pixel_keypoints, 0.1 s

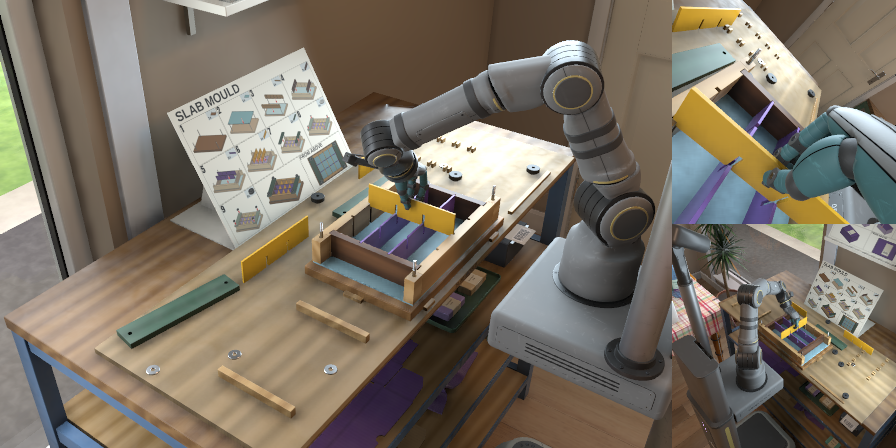R 142 -41 1416, 5 79 61, 63 -50 59, 0, tips 13 32 105, 17 44 106, 3 46 105. Base. Camera 879, -1 -83 -56

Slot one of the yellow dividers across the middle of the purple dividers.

R574388501571471503575465500t502509497i500494498m500498499 B500500500
